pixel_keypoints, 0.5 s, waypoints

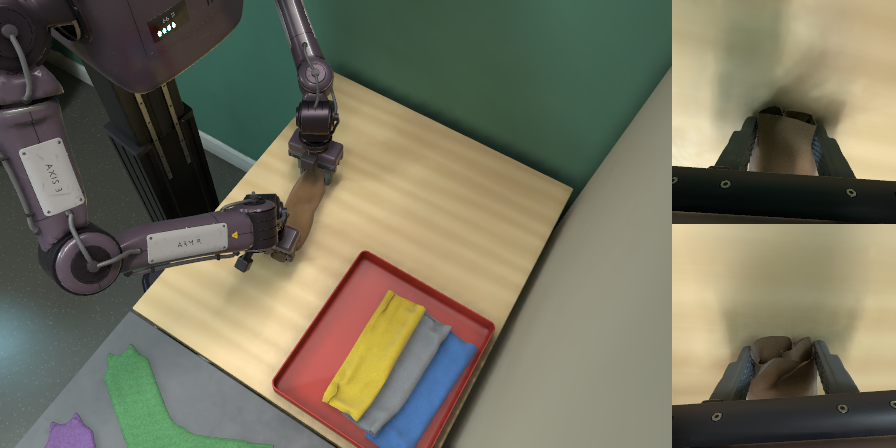R -127 56 1270, 3 37 93, -92 -36 17, 56. L -45 -113 1368, -2 48 88, 92 36 -17, 51. Base. Camera 1957, 2 -48 -88

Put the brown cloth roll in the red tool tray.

R432508500455546500426529500 L479378500492432500467418499 B500500500
